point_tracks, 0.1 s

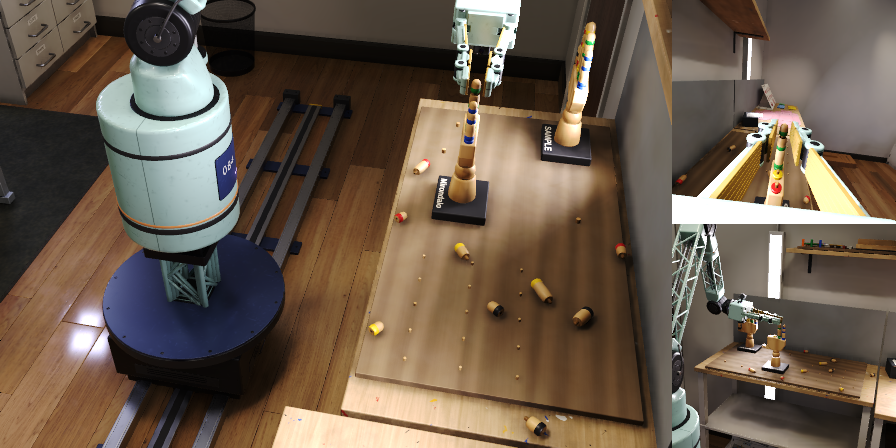R 242 -247 1299, -21 71 -67, -98 -14 16, 26. Base. Camera 917, 0 -77 -64
0: (481.4, 40.5, 1.380)
1: (489.5, 80.5, 1.296)
2: (462.5, 77.7, 1.303)
base: (0.000, 0.000, 0.000)

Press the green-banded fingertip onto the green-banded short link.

0: (481.9, 39.3, 1.378)
1: (489.8, 78.2, 1.293)
2: (462.8, 75.4, 1.300)
